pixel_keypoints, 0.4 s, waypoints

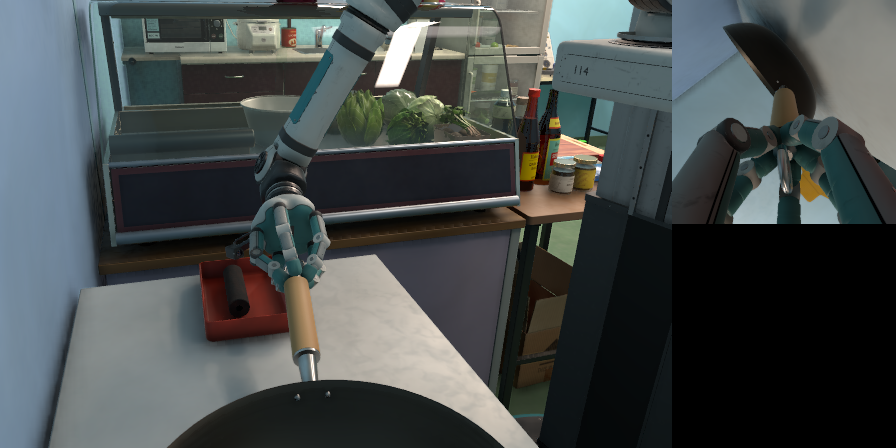R -54 68 762, 15 62 -77, 99 -3 17, 14, tips 0 -15 146, 12 -9 146, 10 11 147, -3 14 146, -14 0 146. Base. Camera 480, 2 -92 -38

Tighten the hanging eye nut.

R451491500444574497472575501t500498500i502500500m499501500r498500500l498499500 B500500500
